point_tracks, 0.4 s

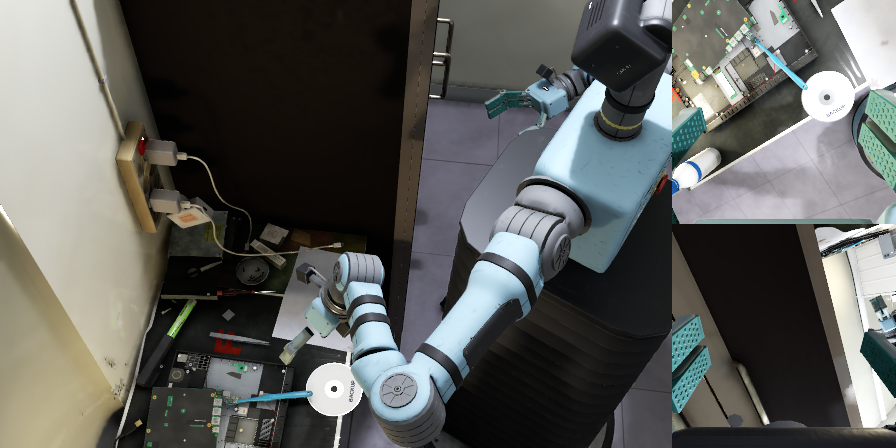R 373 -223 1886, -86 50 -9, 40 54 -75, 120. L -42 195 1445, -33 52 79, 66 -47 59, 120. Camera 2258, -2 -55 -83
0: (546.7, 97.0, 1.897)
1: (485.3, 109.7, 1.938)
2: (519.3, 137.7, 1.833)
10: (333.5, 305.8, 1.350)
11: (337.3, 314.7, 1.486)
12: (282.1, 359.9, 1.404)

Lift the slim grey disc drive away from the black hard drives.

0: (543.1, 109.1, 1.931)
1: (482.9, 121.4, 1.972)
2: (516.1, 149.6, 1.868)
10: (333.6, 317.4, 1.385)
11: (337.4, 325.4, 1.520)
12: (283.5, 370.1, 1.438)
